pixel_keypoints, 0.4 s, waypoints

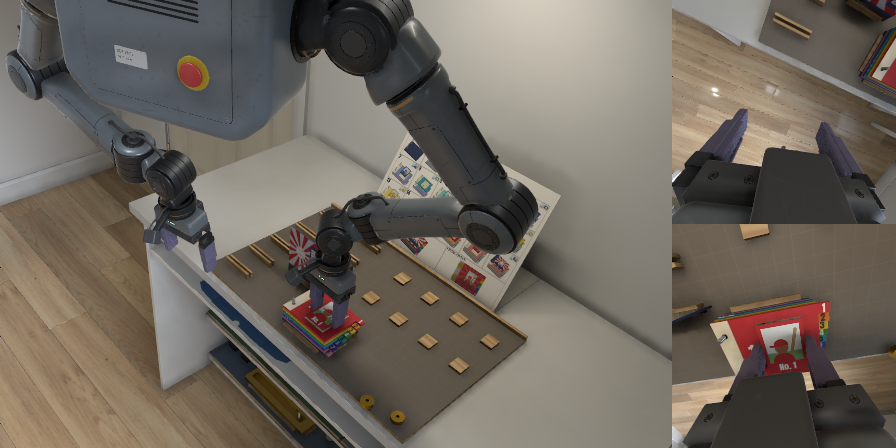R -18 181 1399, -8 79 61, 68 49 -55, 55. L -291 58 1358, 1 70 71, 83 40 -40, 94. Base. Camera 1053, 8 -79 -60

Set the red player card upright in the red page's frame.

R496563501477610503506646497 L344478500 B500500500
